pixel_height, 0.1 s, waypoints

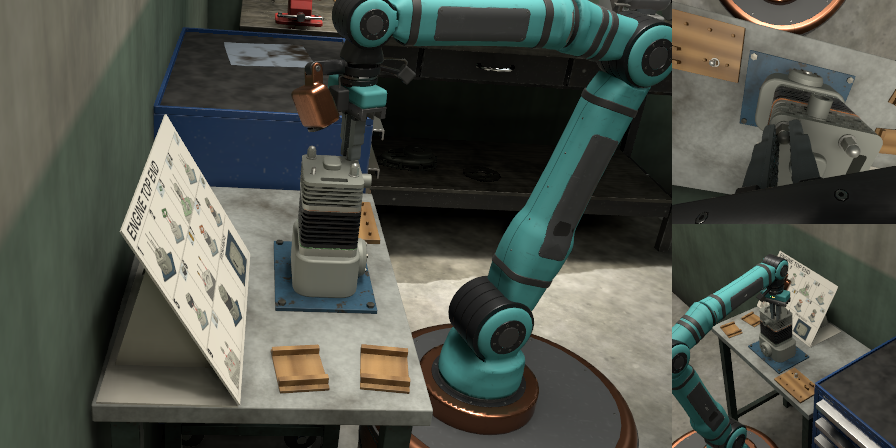R 69 497 1261, 0 100 0, 52 0 -86, 12. Camera 728, 4 45 89, 100 -9 0

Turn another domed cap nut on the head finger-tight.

R350150231500614500488
